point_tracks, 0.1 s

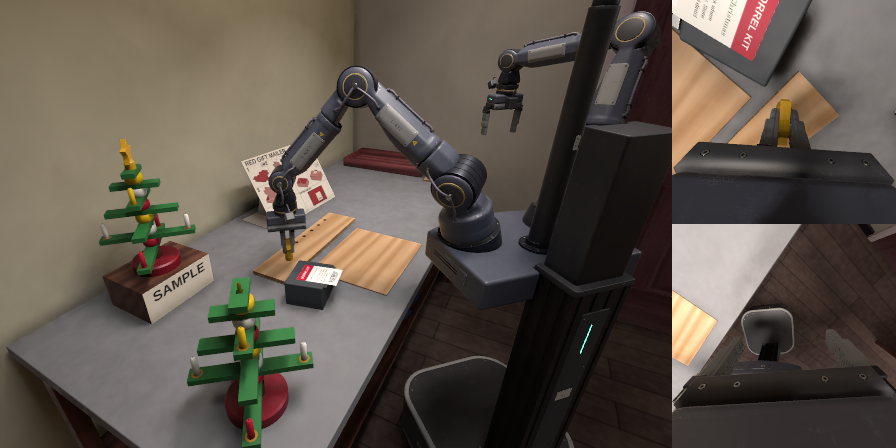R 574 -331 1254, 1 89 45, 96 -14 24, 110. L -145 75 1085, 1 89 45, -98 10 -16, 12. Base. Camera 656, -1 -89 -45
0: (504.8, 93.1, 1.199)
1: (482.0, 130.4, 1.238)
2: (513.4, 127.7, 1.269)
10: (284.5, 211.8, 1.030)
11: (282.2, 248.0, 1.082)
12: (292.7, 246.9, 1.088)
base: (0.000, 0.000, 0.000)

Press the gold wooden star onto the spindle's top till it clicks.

0: (504.8, 93.0, 1.199)
1: (481.9, 130.4, 1.238)
2: (513.3, 127.7, 1.269)
10: (276.7, 208.6, 0.979)
11: (276.8, 246.6, 1.031)
12: (283.9, 245.8, 1.035)
